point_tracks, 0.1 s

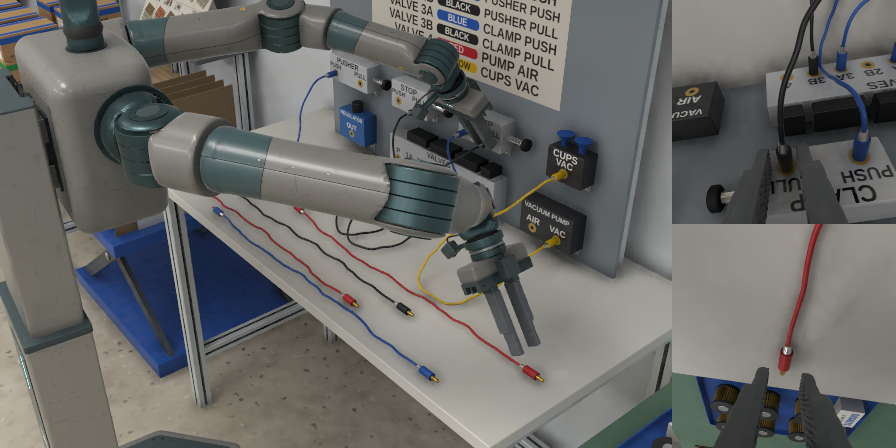R 328 209 1427, 37 93 2, 80 -32 50, 30. L 319 -179 1758, 49 52 71, -59 -40 70, 25. Base. Camera 979, -3 -86 -51
0: (498.2, 278.9, 1.425)
1: (513.1, 348.7, 1.415)
2: (532.9, 337.2, 1.440)
10: (462.4, 105.1, 1.673)
11: (475.9, 136.2, 1.774)
12: (491.1, 143.1, 1.742)
base: (0.000, 0.000, 0.000)

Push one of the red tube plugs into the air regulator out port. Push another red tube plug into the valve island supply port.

10: (461.0, 104.0, 1.671)
11: (474.6, 135.2, 1.771)
12: (489.8, 142.1, 1.740)
